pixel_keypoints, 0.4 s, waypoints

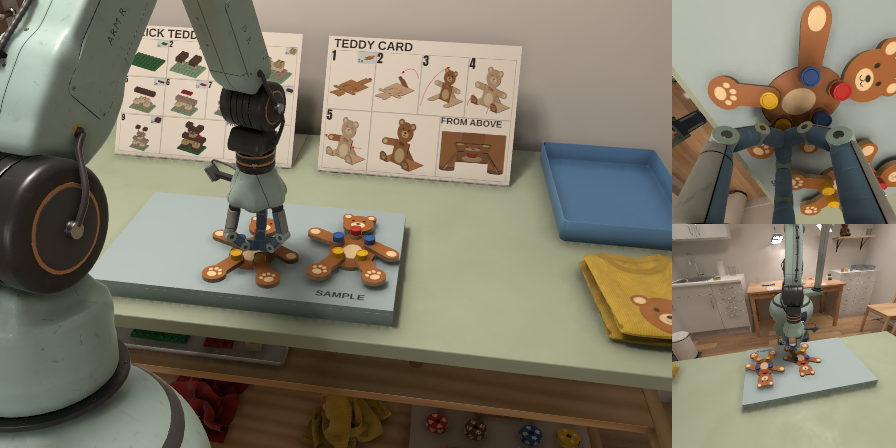R -126 40 1091, -2 86 51, 88 -23 43, 0, tips 0 -6 132, 5 2 133, -5 2 132. Base. Camera 657, 1 -86 -51

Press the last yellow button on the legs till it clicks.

R419427492412530489433521496t500516486i478488477m522488477 B500500500
